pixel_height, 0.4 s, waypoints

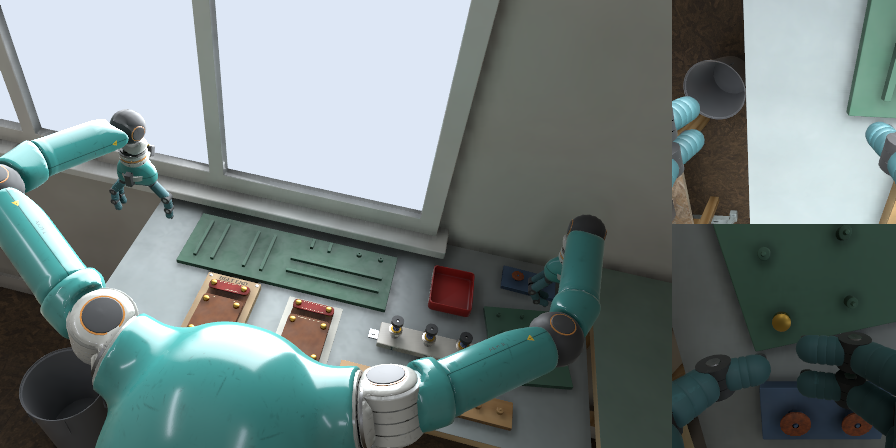R 569 1098 859, 0 100 -1, -97 0 23, 14, tips 0 -16 130, 12 15 131, -12 15 130. L -381 1028 1038, -1 100 1, 97 1 -24, 106, tips 0 62 145, 12 -61 147, -12 -61 147. Base. Camera 1158, 5 71 70, 100 -7 0

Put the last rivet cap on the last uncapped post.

R545314022500500499501i500500500m500500500 L144206130500500500501t500500500i500500500m500500500 B500500500
